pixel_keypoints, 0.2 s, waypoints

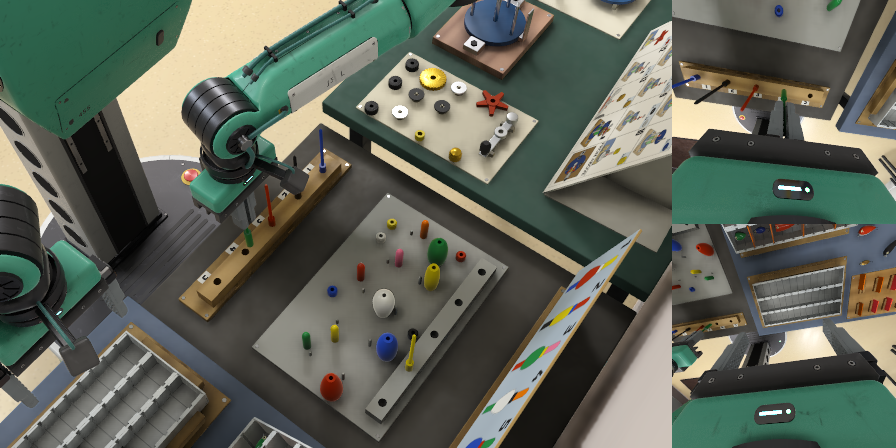R -262 124 791, 1 52 85, -61 68 -41, 110. L -125 -11 1077, 2 53 85, -61 68 -40, 4. Base. Camera 1797, -2 -53 -85

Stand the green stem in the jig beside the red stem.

R196603500284614500187759500 L390407503397492504407478502 B500500500
